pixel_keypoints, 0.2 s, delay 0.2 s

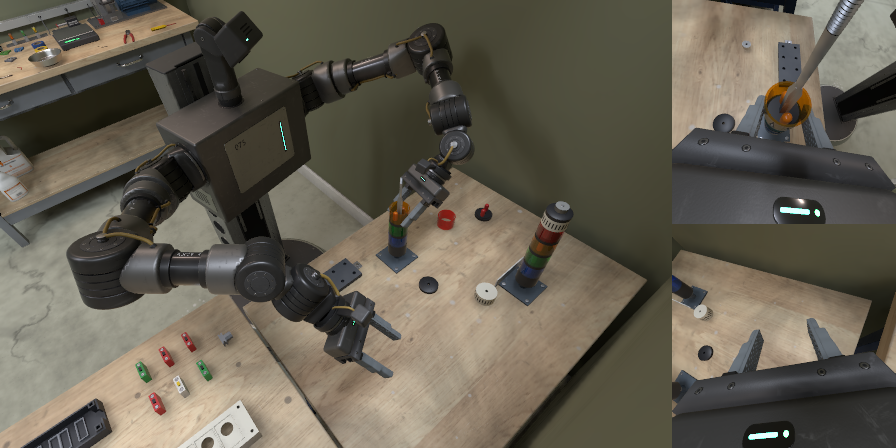R 96 234 693, 75 58 31, -30 72 -62, 62. L 158 -21 951, -59 75 31, -46 -63 63, 49. Base. Camera 862, -8 -67 -73

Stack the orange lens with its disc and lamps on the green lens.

R503640500 L594431501554472505572502496 B500500500
